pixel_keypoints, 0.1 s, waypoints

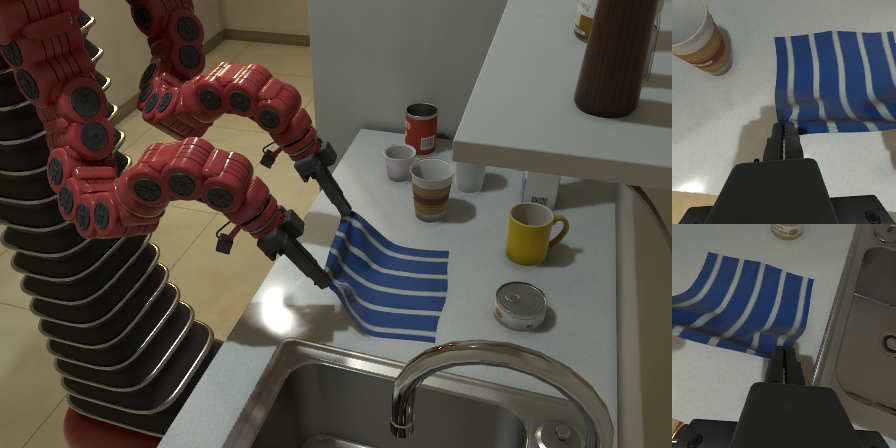R -23 91 1070, 60 66 45, -5 59 -80, 2. L 16 -30 1230, 51 75 43, -18 58 -79, 2. Camera 1703, -4 -81 -59

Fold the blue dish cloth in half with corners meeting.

R444445449492519449491529453 L479344459513429456516417460
